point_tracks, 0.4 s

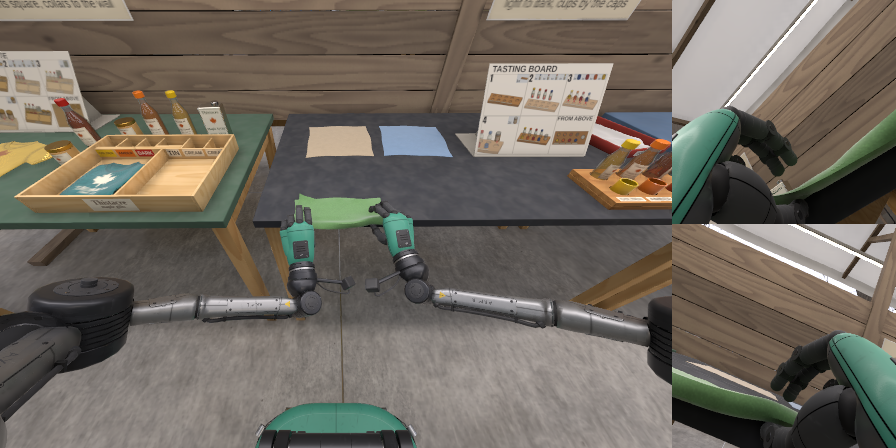R 103 -16 603, -31 -31 90, 1 -95 -32, 28, tips 15 24 125, 23 68 125, 6 66 126, -10 40 66, -22 39 59. L -88 -13 600, -18 -48 86, 0 87 49, 30, tips 15 -23 124, 24 -68 125, 6 -67 125, -10 -40 66, -21 -39 59. Base. Head 0 38. Camera 449, 0 -68 -73
0: (398.6, 232.5, 0.495)
1: (372.8, 225.4, 0.610)
2: (374.0, 208.5, 0.595)
3: (0.015, 0.024, 0.125)
4: (0.023, 0.068, 0.125)
5: (0.006, 0.066, 0.126)
6: (-0.010, 0.040, 0.066)
7: (-0.022, 0.039, 0.059)
10: (305.4, 243.2, 0.497)
11: (302.9, 226.2, 0.612)
12: (301.6, 209.8, 0.587)
13: (0.015, -0.023, 0.124)
14: (0.024, -0.068, 0.125)
15: (0.006, -0.067, 0.125)
16: (-0.010, -0.040, 0.066)
17: (-0.021, -0.039, 0.059)
base: (0.000, 0.000, 0.000)
head: (0.001, 0.665)

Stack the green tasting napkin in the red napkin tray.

0: (398.5, 234.3, 0.496)
1: (373.0, 224.1, 0.609)
2: (373.8, 212.8, 0.598)
3: (0.015, 0.032, 0.125)
4: (0.023, 0.060, 0.126)
5: (0.006, 0.056, 0.126)
6: (-0.010, 0.040, 0.067)
7: (-0.021, 0.039, 0.059)
10: (305.6, 244.7, 0.499)
11: (302.9, 225.5, 0.611)
12: (301.9, 213.3, 0.593)
13: (0.015, -0.029, 0.124)
14: (0.024, -0.062, 0.125)
15: (0.006, -0.059, 0.125)
16: (-0.010, -0.040, 0.067)
17: (-0.021, -0.040, 0.058)
